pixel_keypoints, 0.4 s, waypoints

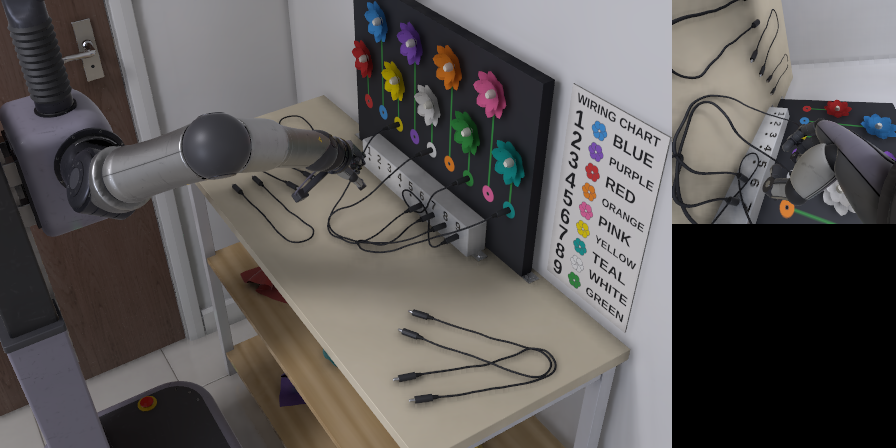R 49 -86 1533, 62 52 59, -18 -64 75, 13, tips 14 22 90, 15 57 92, 5 36 62, -8 34 56. Base. Camera 1013, -6 -79 -62

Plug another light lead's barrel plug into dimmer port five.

R458324566496397548499384544t500500500m500500500r500500500
